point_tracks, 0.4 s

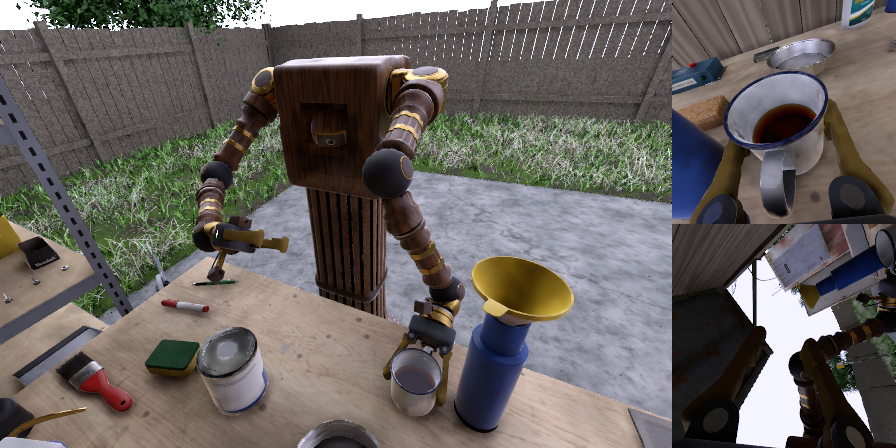R -124 32 565, 79 2 -62, 60 25 76, 45. L 144 294 562, -48 71 -52, -85 -23 47, 84. Camera 590, -6 -85 -52
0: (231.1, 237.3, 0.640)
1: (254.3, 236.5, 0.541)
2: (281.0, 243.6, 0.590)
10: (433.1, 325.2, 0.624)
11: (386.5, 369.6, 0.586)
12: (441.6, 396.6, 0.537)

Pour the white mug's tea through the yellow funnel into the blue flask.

0: (231.0, 237.4, 0.639)
1: (254.2, 236.7, 0.540)
2: (280.9, 243.8, 0.590)
10: (433.5, 320.1, 0.616)
11: (392.3, 367.6, 0.572)
12: (435.1, 388.4, 0.535)
